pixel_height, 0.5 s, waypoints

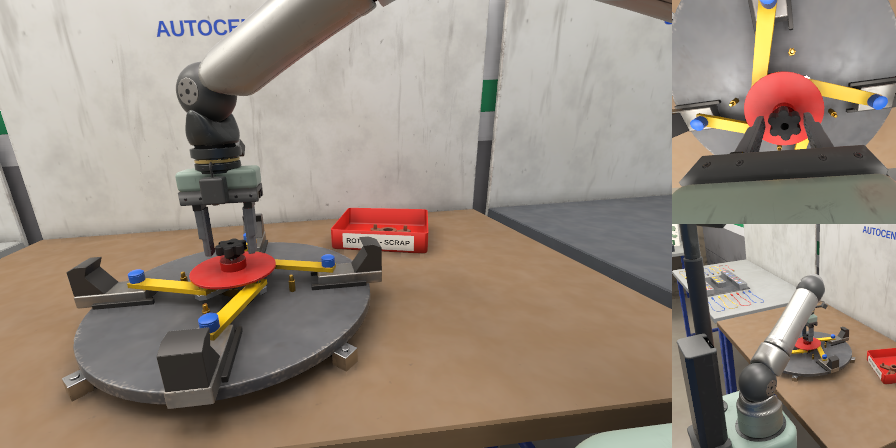R -173 178 479, 0 100 0, 100 0 5, 55. Camera 287, -1 30 95, 100 5 0

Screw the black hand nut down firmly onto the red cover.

R230245109500504500477
